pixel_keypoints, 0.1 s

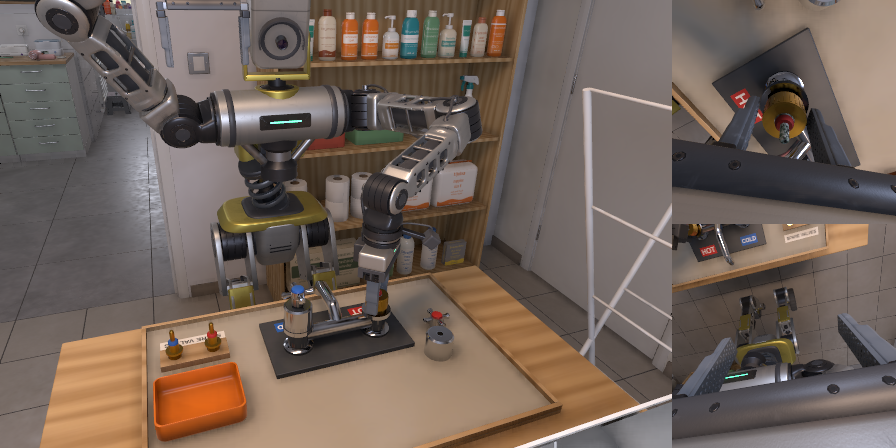R -211 -274 787, -2 90 45, -94 14 -32, 110. L 75 137 876, -3 89 45, -35 41 -84, 52. Base. Camera 1437, 2 -90 -44

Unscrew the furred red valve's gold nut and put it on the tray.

R364136500 L544524500526621510552598491 B500500500
